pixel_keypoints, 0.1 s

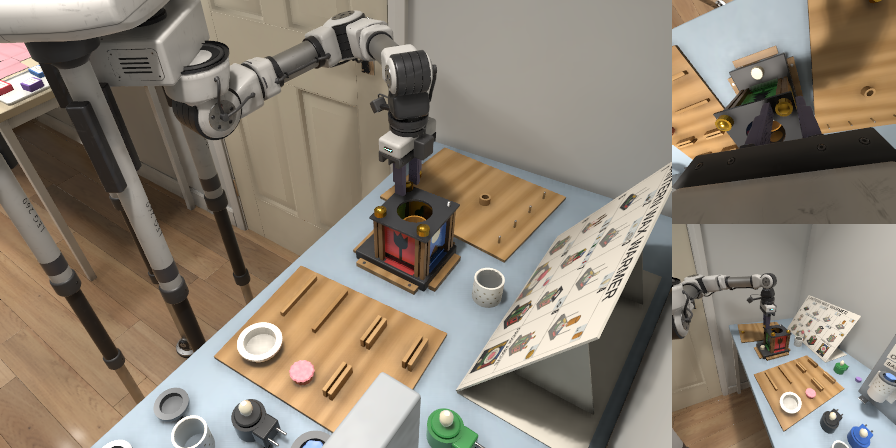R 136 -78 985, 8 74 66, 67 -53 52, 34. Base. Camera 754, -8 -74 -66

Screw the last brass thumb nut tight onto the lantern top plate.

R570353497 B500500500
